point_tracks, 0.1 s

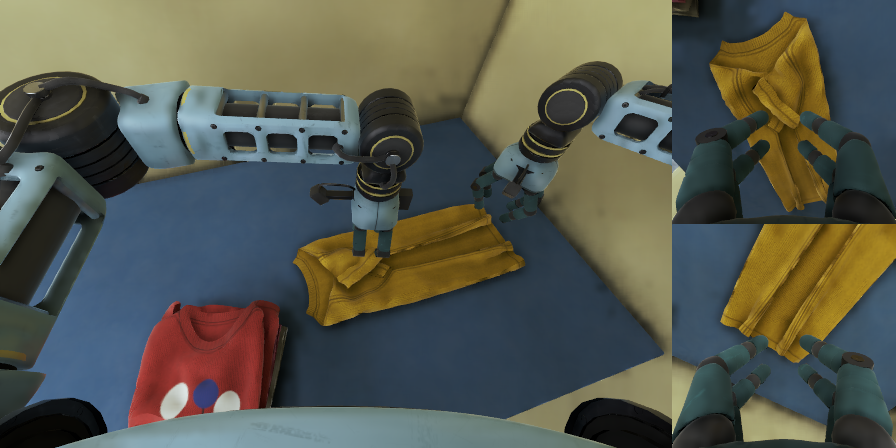R 305 -38 548, 0 55 83, -78 -52 34, 32, tips 18 -24 131, 19 24 131, -19 24 131, -19 -24 131. L 55 24 496, -1 56 83, 4 -83 56, 32, tips 18 24 131, 19 -24 131, -19 -24 131, -19 24 131. Base. Head 0 56. Camera 536, 0 -56 -83
0: (531.8, 155.7, 0.448)
1: (509.2, 209.8, 0.539)
2: (482.6, 196.2, 0.557)
3: (0.018, -0.024, 0.131)
4: (0.019, 0.024, 0.131)
5: (-0.019, 0.024, 0.131)
6: (-0.019, -0.024, 0.131)
10: (375.5, 191.4, 0.396)
11: (366.6, 224.4, 0.510)
12: (367.3, 250.2, 0.481)
13: (0.018, 0.024, 0.131)
14: (0.019, -0.024, 0.131)
15: (-0.019, -0.024, 0.131)
16: (-0.019, 0.024, 0.131)
base: (0.000, 0.000, 0.000)
head: (0.000, 0.978)

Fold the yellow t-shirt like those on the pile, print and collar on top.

0: (533.5, 161.1, 0.441)
1: (510.9, 213.7, 0.534)
2: (482.6, 202.3, 0.548)
10: (384.4, 181.2, 0.407)
11: (376.9, 215.5, 0.521)
12: (372.6, 239.6, 0.493)
13: (0.018, 0.025, 0.131)
15: (-0.019, -0.025, 0.131)
16: (-0.019, 0.025, 0.131)
